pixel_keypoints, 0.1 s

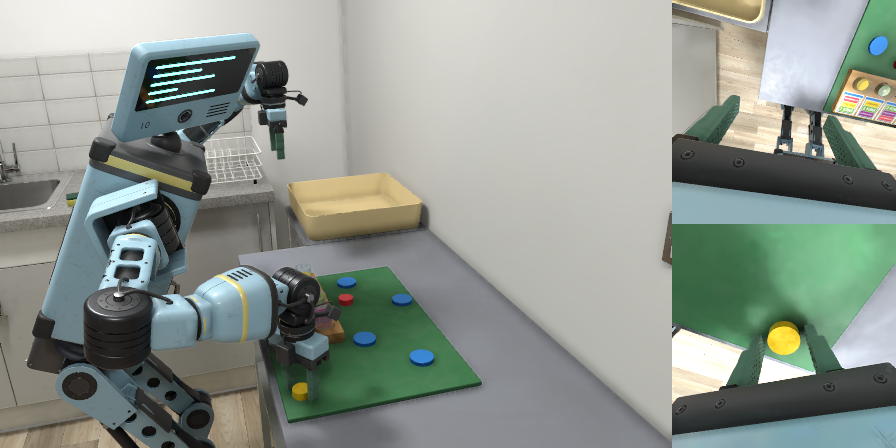R -66 312 1137, 4 93 35, 78 19 -59, 48. L -164 -206 1672, 4 94 35, 25 33 -91, 100. Base. Camera 717, -4 -93 -35

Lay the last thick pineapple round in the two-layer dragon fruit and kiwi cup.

R461662501454736497475751504 L438325500 B500500500
